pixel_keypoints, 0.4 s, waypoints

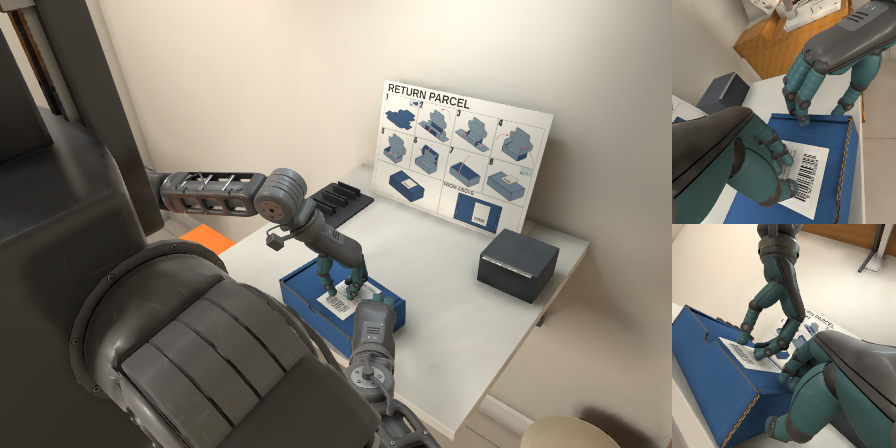R 63 186 838, 16 29 94, 7 -96 28, 40, tips 15 20 124, 21 74 125, 4 75 126, -12 75 122. L 8 125 895, -1 81 59, -100 -6 6, 17, tips 15 -34 124, 22 -67 127, 4 -64 127, -13 -60 122. Base. Camera 1525, -8 -81 -58

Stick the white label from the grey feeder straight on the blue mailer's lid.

R528649510534684508535638507t500499500i500499500m499495501r500500500 L510512532500584529515586531t500500500i499503500m500502500r500500500 B500500500
